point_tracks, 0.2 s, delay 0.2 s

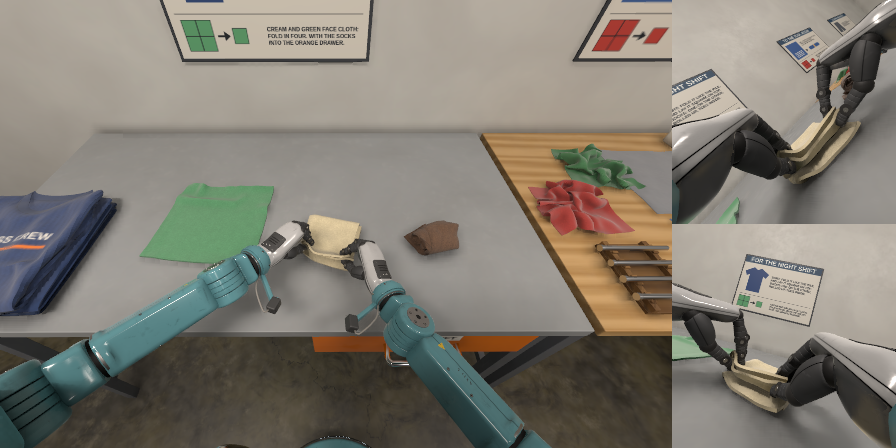R 22 73 656, -51 -1 86, 11 -99 5, 2, tips 14 36 125, 20 52 126, 3 54 128. L -67 45 676, 36 15 92, -46 89 4, 0, tips 12 -37 125, 21 -51 126, 3 -54 127. Base. Head 0 49. Camera 1398, 0 -66 -75
0: (378.6, 261.6, 0.553)
1: (344.2, 259.9, 0.655)
2: (345.3, 250.3, 0.657)
3: (0.014, 0.036, 0.125)
4: (0.020, 0.052, 0.126)
5: (0.003, 0.054, 0.128)
10: (278.7, 237.2, 0.565)
11: (304.5, 246.1, 0.676)
12: (308.4, 238.5, 0.675)
13: (0.012, -0.037, 0.125)
14: (0.021, -0.051, 0.126)
15: (0.003, -0.054, 0.127)
base: (0.000, 0.000, 0.000)
head: (0.001, 0.850)

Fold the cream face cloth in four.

0: (378.7, 261.4, 0.552)
1: (343.4, 267.7, 0.654)
2: (346.2, 242.0, 0.657)
3: (0.015, 0.020, 0.124)
4: (0.021, 0.074, 0.125)
5: (0.004, 0.073, 0.125)
10: (278.6, 236.9, 0.564)
11: (300.6, 253.2, 0.676)
12: (312.2, 230.8, 0.674)
13: (0.016, -0.020, 0.124)
14: (0.021, -0.074, 0.125)
15: (0.004, -0.073, 0.125)
